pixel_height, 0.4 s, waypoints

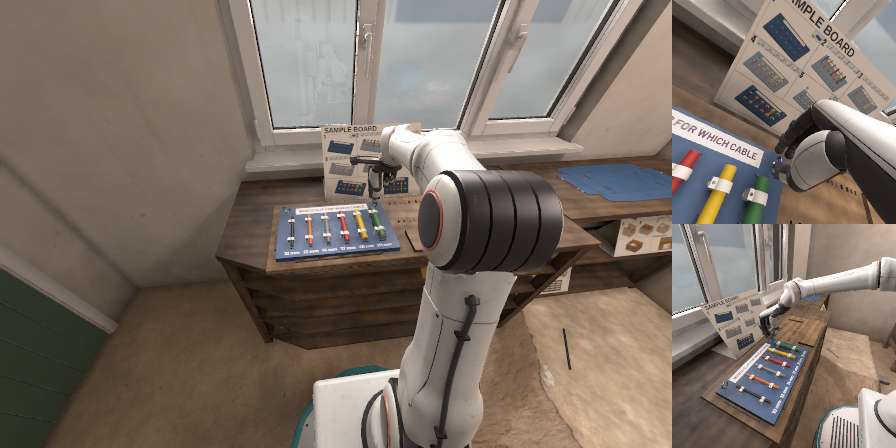R 147 494 707, 2 100 -1, 2 1 100, 16, tips 20 48 176, 30 84 178, 5 87 178, -14 57 94, -30 56 85. Base. Head -7 42. Camera 578, 0 67 74, 100 0 0

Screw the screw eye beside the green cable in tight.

R374195084500453502501t500500500i501501500m501500499r500500500l501500500 B500500500 E500500
